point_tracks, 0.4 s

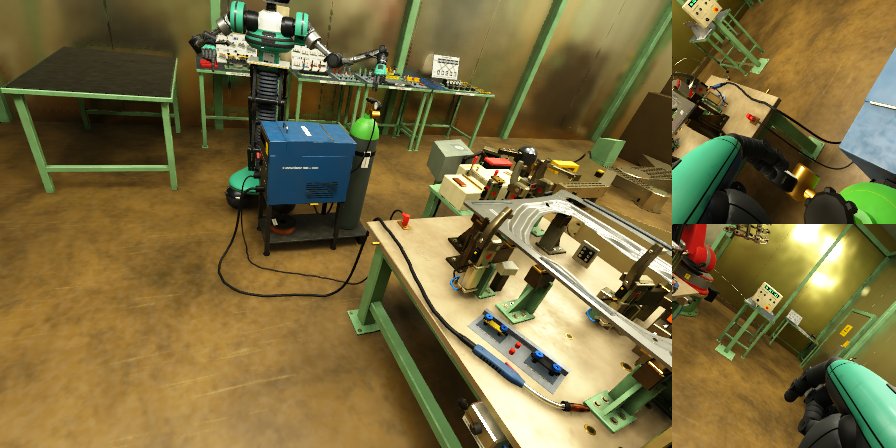R -681 -872 1923, 1 100 10, 31 9 -95, 50, tips 15 2 124, 15 91 125, 6 43 75, -10 40 66, -22 39 60. L 247 -866 2197, -12 82 57, 12 -55 82, 82, tips 15 1 125, 24 -95 126, 6 -96 126, -10 -40 66, -22 -39 59. Base. Camera 1631, 15 -82 -55
0: (211.2, 43.1, 1.911)
1: (212.2, 67.9, 1.956)
2: (211.9, 63.6, 1.890)
3: (0.015, 0.002, 0.124)
4: (0.015, 0.091, 0.125)
5: (0.006, 0.043, 0.075)
6: (-0.010, 0.040, 0.066)
7: (-0.022, 0.039, 0.060)
10: (377.7, 65.9, 2.129)
11: (374.3, 84.4, 2.239)
12: (373.8, 88.1, 2.155)
13: (0.015, 0.001, 0.125)
14: (0.024, -0.095, 0.126)
15: (0.006, -0.096, 0.126)
16: (-0.010, -0.040, 0.066)
17: (-0.022, -0.039, 0.059)
base: (0.000, 0.000, 0.000)

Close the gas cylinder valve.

0: (211.2, 43.1, 1.911)
1: (212.2, 67.9, 1.956)
2: (211.9, 63.6, 1.889)
5: (0.006, 0.043, 0.074)
7: (-0.021, 0.039, 0.060)
10: (377.0, 57.6, 2.065)
11: (375.7, 75.9, 2.180)
12: (379.4, 80.9, 2.102)
17: (-0.021, -0.039, 0.059)
